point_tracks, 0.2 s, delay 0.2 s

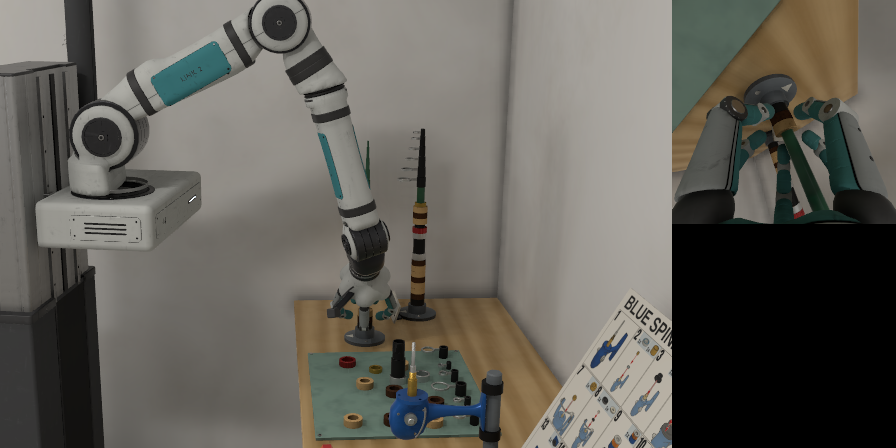R 58 173 1818, 2 59 81, 4 -81 59, 48, tips 0 -32 147, 30 -9 146, 19 26 147, -19 26 147, -30 -10 147. Camera 681, 1 -97 -25
0: (364.0, 276.6, 1.722)
1: (363.1, 323.3, 1.799)
2: (363.9, 294.3, 1.838)
3: (0.000, -0.032, 0.147)
4: (0.030, -0.009, 0.146)
5: (0.019, 0.026, 0.147)
6: (-0.019, 0.026, 0.147)
7: (-0.030, -0.010, 0.147)

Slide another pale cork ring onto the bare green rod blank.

0: (369.1, 267.4, 1.658)
1: (367.8, 323.1, 1.718)
2: (368.4, 296.2, 1.766)
4: (0.030, -0.010, 0.146)
6: (-0.019, 0.025, 0.146)
